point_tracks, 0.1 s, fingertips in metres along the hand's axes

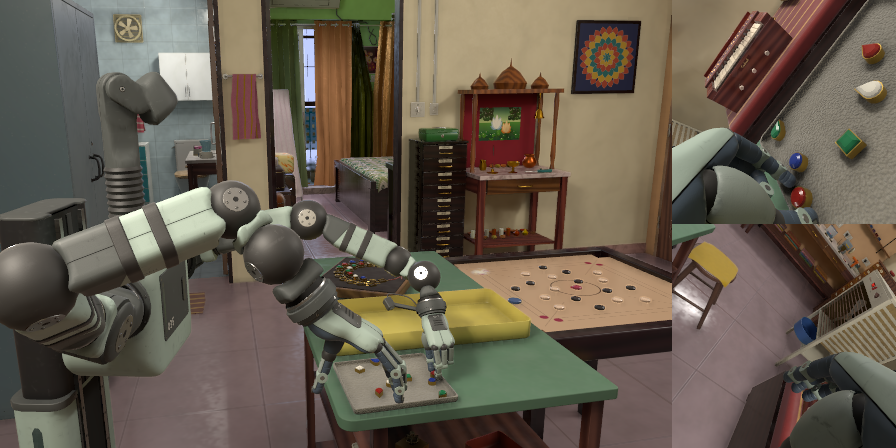R 27 203 719, 1 97 23, 100 0 -5, 81, tips 13 -10 103, 18 89 104, 3 90 105, -11 90 102. L 207 309 1210, 3 98 22, -21 -21 96, 12, tips 13 -22 105, 13 -57 106, 5 -36 62, -8 -34 55. Base. Camera 595, -1 -97 -23
0: (356.2, 295.2, 0.691)
1: (316.2, 385.2, 0.721)
2: (396.7, 386.3, 0.717)
3 thumb: (0.013, -0.010, 0.103)
4 index: (0.018, 0.089, 0.104)
5 middle: (0.003, 0.090, 0.105)
6 ring: (-0.011, 0.090, 0.102)
10: (433.9, 316.1, 1.183)
11: (430.5, 366.3, 1.225)
12: (436.2, 373.3, 1.194)
13 thumb: (0.013, -0.022, 0.105)
14 index: (0.013, -0.057, 0.106)
15 middle: (0.005, -0.036, 0.062)
16 ring: (-0.008, -0.034, 0.055)
base: (0.000, 0.000, 0.000)

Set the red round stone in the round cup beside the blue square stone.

0: (356.4, 295.3, 0.691)
1: (316.3, 385.4, 0.721)
2: (396.9, 386.5, 0.717)
10: (433.9, 316.2, 1.183)
11: (430.7, 366.7, 1.223)
12: (435.8, 373.0, 1.196)
13 thumb: (0.013, -0.026, 0.105)
14 index: (0.013, -0.053, 0.106)
15 middle: (0.005, -0.037, 0.062)
16 ring: (-0.008, -0.034, 0.054)
